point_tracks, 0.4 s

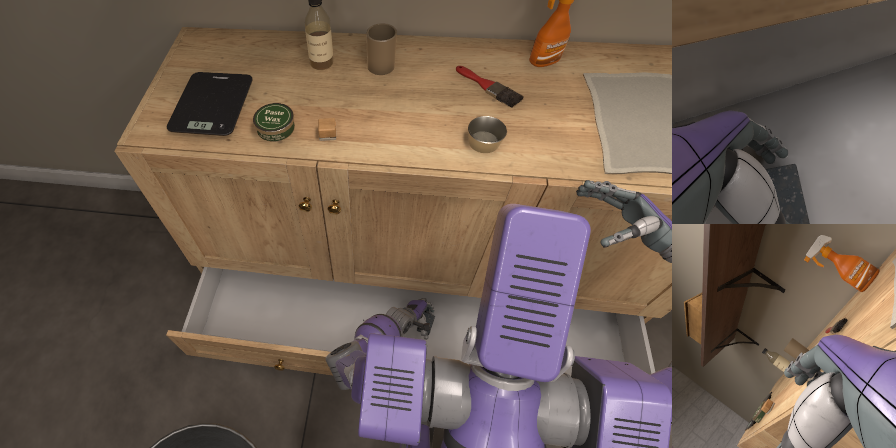R 483 -20 852, -100 2 -4, -3 -89 45, 96, tips 15 -12 123, 21 106 124, 4 106 125, -13 107 122. L 311 334 1571, 44 63 64, -25 77 -58, 87, tips 15 3 124, 24 -97 125, 6 -101 125, -10 -40 66. Camera 1547, -6 -55 -83
0: (660.4, 211.1, 0.857)
1: (606.6, 240.8, 0.826)
2: (588.3, 185.3, 0.879)
3: (0.015, -0.012, 0.123)
4: (0.021, 0.106, 0.124)
5: (0.004, 0.106, 0.125)
6: (-0.013, 0.107, 0.122)
10: (414.7, 303.0, 1.495)
11: (424.3, 335.8, 1.540)
12: (428.6, 307.5, 1.602)
13: (0.015, 0.003, 0.124)
14: (0.024, -0.097, 0.125)
15: (0.006, -0.101, 0.125)
16: (-0.010, -0.040, 0.066)

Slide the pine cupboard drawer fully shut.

0: (660.5, 211.2, 0.857)
1: (606.6, 240.8, 0.826)
2: (588.3, 185.3, 0.878)
10: (415.2, 313.8, 1.410)
11: (425.7, 346.2, 1.459)
12: (429.6, 319.5, 1.514)
13: (0.015, -0.004, 0.125)
14: (0.024, -0.089, 0.125)
15: (0.006, -0.093, 0.125)
16: (-0.010, -0.041, 0.066)
